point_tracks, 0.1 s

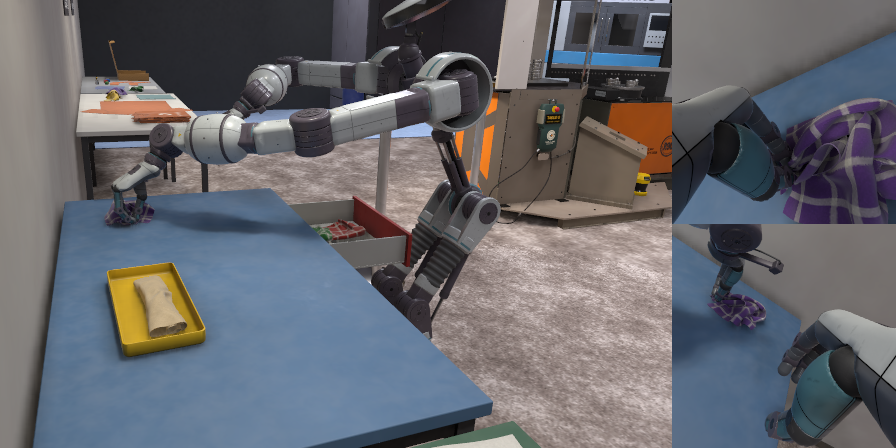R -408 -231 1955, -18 95 27, -91 -6 -40, 50, tips 21 23 153, 30 93 154, 6 94 154. L -607 -21 1706, -4 95 32, 78 -17 61, 0, tips 20 -49 153, 30 -64 155, 6 -62 153. Base. Camera 1433, 4 -94 -33
0: (219.5, 120.0, 1.923)
1: (225.4, 156.1, 1.969)
2: (204.9, 154.0, 1.941)
3: (0.021, 0.023, 0.153)
4: (0.030, 0.093, 0.154)
5: (0.006, 0.094, 0.154)
10: (127.8, 176.5, 1.668)
11: (134.1, 215.3, 1.712)
12: (127.4, 216.4, 1.700)
13: (0.020, -0.049, 0.153)
14: (0.030, -0.064, 0.155)
15: (0.006, -0.062, 0.153)
base: (0.000, 0.000, 0.000)

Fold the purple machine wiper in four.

0: (219.3, 120.1, 1.923)
1: (225.2, 156.3, 1.969)
2: (204.7, 154.1, 1.941)
3: (0.021, 0.022, 0.153)
10: (127.9, 178.3, 1.669)
11: (134.3, 217.0, 1.713)
12: (127.6, 218.1, 1.701)
13: (0.025, -0.080, 0.139)
14: (0.029, -0.043, 0.145)
15: (0.007, -0.054, 0.149)
